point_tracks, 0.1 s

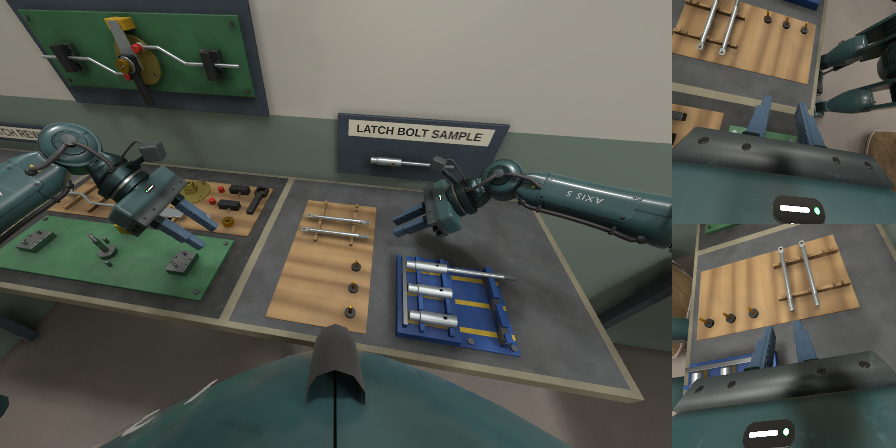R 140 4 564, -73 38 57, 16 -71 68, 26. L -241 18 463, 66 60 45, -17 71 -69, 34. Base. Camera 494, 0 -70 -72
0: (452.0, 201.4, 0.496)
1: (398.5, 232.4, 0.548)
2: (398.3, 217.5, 0.580)
10: (135.4, 189.3, 0.408)
11: (194.4, 244.2, 0.444)
12: (210.1, 222.2, 0.481)
base: (0.000, 0.000, 0.000)

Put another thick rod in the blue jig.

0: (426.4, 193.3, 0.515)
1: (377.0, 223.8, 0.568)
2: (378.0, 209.8, 0.599)
